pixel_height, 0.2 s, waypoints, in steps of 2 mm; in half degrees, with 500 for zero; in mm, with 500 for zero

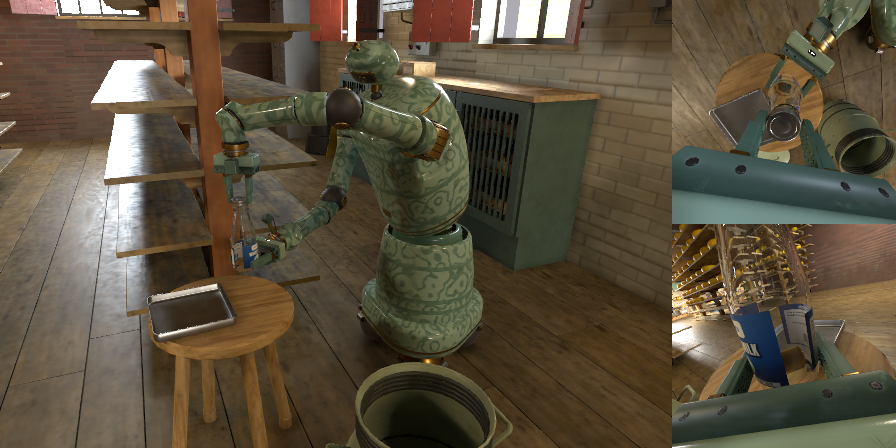R -258 581 1225, -53 0 -85, -85 0 53, 70. L -257 400 1234, 1 100 0, 98 -1 -20, 42. Camera 1180, 0 36 93, 100 0 0

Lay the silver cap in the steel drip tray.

R243259300500500500490 L238195394500503501490
